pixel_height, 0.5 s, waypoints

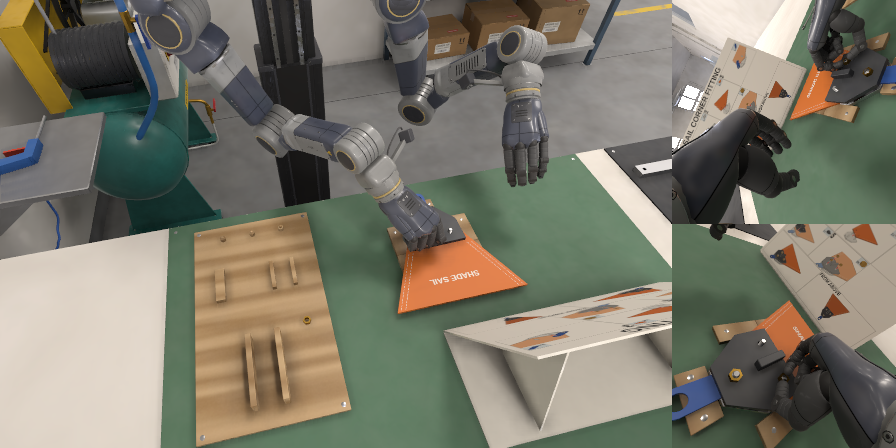R 145 688 501, 13 99 3, 75 -8 -65, 0, tips 19 36 106, 18 60 107, 7 43 69, -9 40 62, -21 40 56. L 335 603 595, 25 93 -29, 33 20 92, 30, tips 15 -24 125, 21 -69 126, 4 -69 125, -12 -70 122, -27 -72 109. Base. Camera 699, -3 78 62, 100 3 0

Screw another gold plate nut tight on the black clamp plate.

R419238010514599502499t500511494i502490495m500500494r500500496l500501496 L516173096500500500499t500500500i500500500m500500500r500500500l500500500 B500500500
